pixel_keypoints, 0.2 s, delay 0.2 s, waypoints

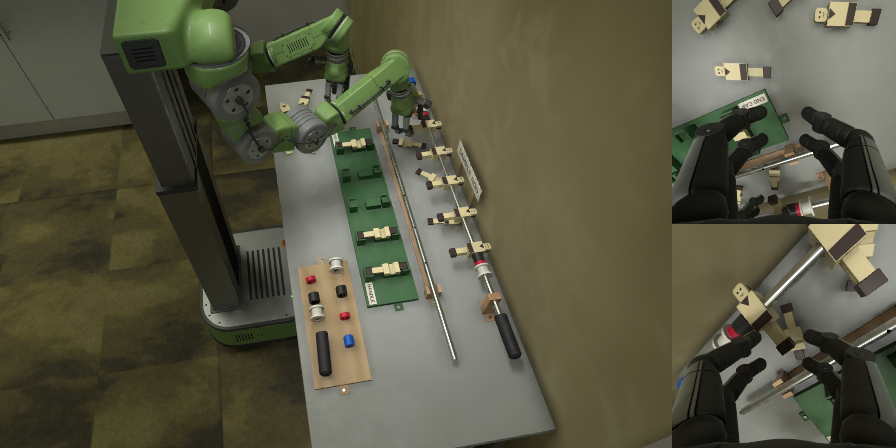R 232 -315 1585, 28 44 85, -47 84 -27, 46, tips 18 -32 147, 18 30 147, -18 30 147, -18 -30 147. L 5 -402 1609, 1 57 82, 25 -80 55, 37, tips 18 27 146, 18 -27 146, -18 -27 146, -18 27 146. Base. Camera 1231, -1 -57 -82

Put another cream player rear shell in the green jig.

R574317525572350525569368518t500505499i500495499m500495499r500505499 L500263500503300502498321498t500500500i500500500m500500500r500500500 B500500500
